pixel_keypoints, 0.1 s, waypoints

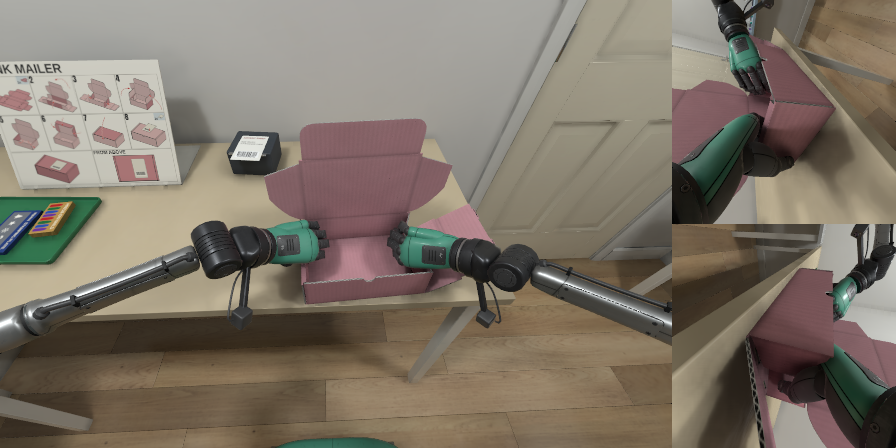R 147 41 613, -8 -23 97, -100 6 -7, 0, tips 10 42 124, 21 57 126, 3 54 125, -12 53 121, -28 52 109. L -69 59 594, -5 11 99, -99 11 -6, 14, tips 15 -39 126, 21 -67 124, 4 -69 124, -12 -72 122, -28 -75 109. Base. Head -2 41. Camera 1290, 0 -67 -74

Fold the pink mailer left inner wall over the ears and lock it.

R587561517570530514561531514t506515495i500489496m501495498r500500500l500499500 L462539503454542502479539504t500514498i500495501m500497500r500499500l500499500 B500500500 E499500
